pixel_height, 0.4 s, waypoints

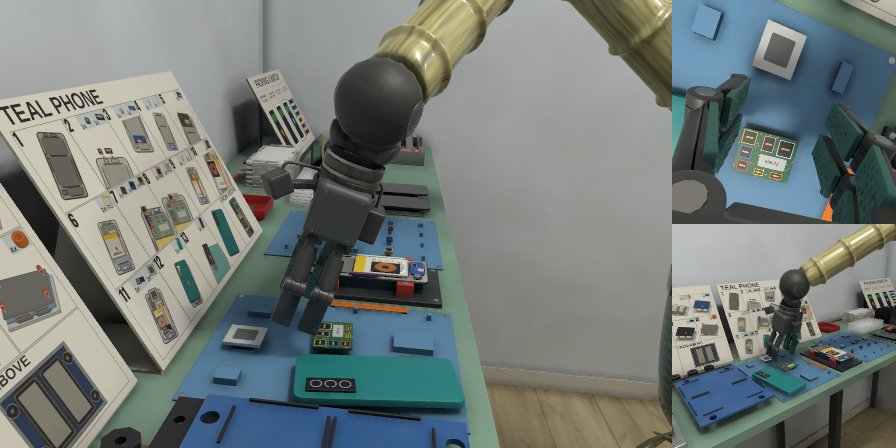R -26 287 552, -31 95 1, 3 0 100, 64. Camera 338, 1 34 94, 100 -4 0

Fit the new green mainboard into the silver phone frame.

R300307042499500501500
